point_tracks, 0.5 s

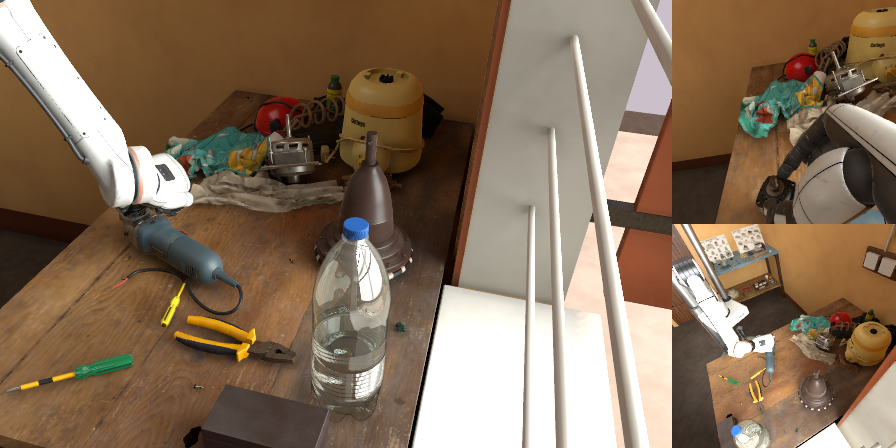R -393 -47 1211, -56 39 73, 59 -43 68, 15, tips 22 41 177, 21 92 178, 10 64 90, -14 61 79, -31 59 72. Base. Camera 1511, 3 -83 -56
0: (155.5, 171.4, 1.123)
1: (126.6, 202.5, 1.199)
2: (141.2, 195.2, 1.223)
3: (0.022, 0.041, 0.177)
4: (0.021, 0.092, 0.178)
5: (0.010, 0.064, 0.090)
6: (-0.014, 0.061, 0.079)
7: (-0.031, 0.059, 0.072)
base: (0.000, 0.000, 0.000)

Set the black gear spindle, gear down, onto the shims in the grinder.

0: (156.4, 171.8, 1.126)
1: (130.5, 201.2, 1.207)
2: (138.9, 197.1, 1.220)
3: (0.025, 0.061, 0.171)
4: (0.024, 0.074, 0.173)
6: (-0.014, 0.062, 0.079)
